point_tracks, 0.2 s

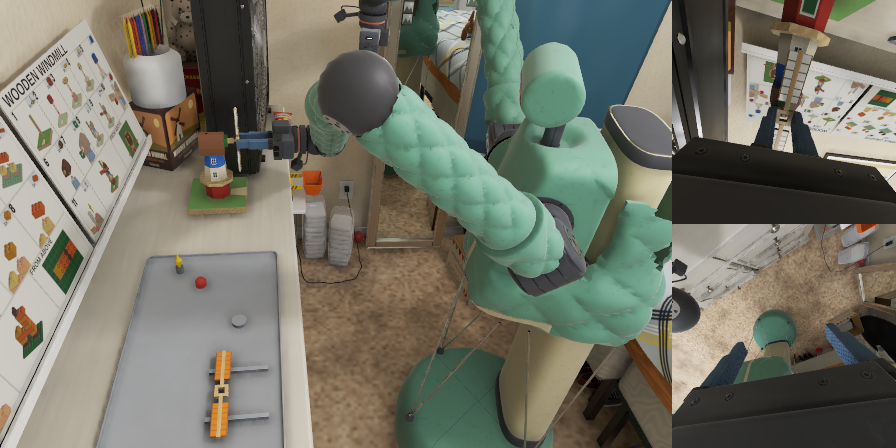R 83 -397 1301, -4 79 61, 15 -60 79, 110. L -224 -198 1173, -99 4 -14, 14 61 -78, 21. Base. Camera 1714, 5 -79 -61
0: (370.7, 24.8, 1.227)
1: (364.1, 81.3, 1.249)
2: (369.1, 63.6, 1.352)
10: (291.4, 138.6, 1.189)
11: (240.5, 143.9, 1.157)
12: (240.8, 135.5, 1.189)
base: (0.000, 0.000, 0.000)

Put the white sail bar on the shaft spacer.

0: (370.8, 24.8, 1.227)
1: (364.2, 81.3, 1.249)
2: (369.2, 63.5, 1.352)
10: (288.9, 138.9, 1.189)
11: (238.0, 143.2, 1.160)
12: (238.2, 136.5, 1.185)
